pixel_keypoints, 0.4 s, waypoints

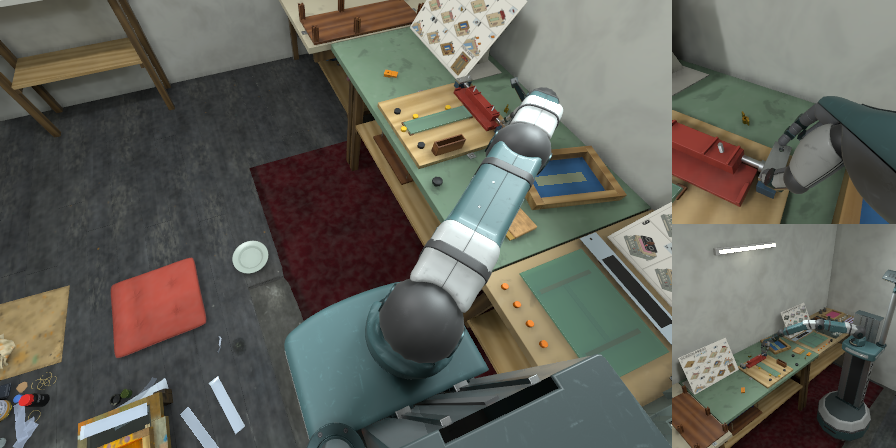R 572 -340 1013, -20 3 98, 94 -27 20, 24, tips 15 19 124, 16 72 125, 6 45 62. Base. Camera 766, 0 -50 -87

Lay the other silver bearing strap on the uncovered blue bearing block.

R705320503670344504678341501t501513497i501488497m500500500
